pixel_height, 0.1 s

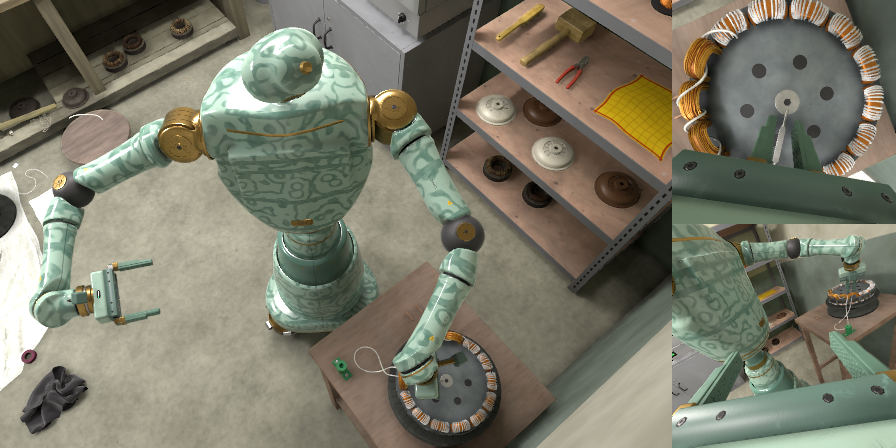R -482 1060 429, 94 18 29, 26 13 -96, 110. L 175 1255 252, 31 95 3, -1 3 -100, 21. Base. Camera 1380, -4 88 48, 100 5 0

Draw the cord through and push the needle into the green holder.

R150286319 L424379125500500500500
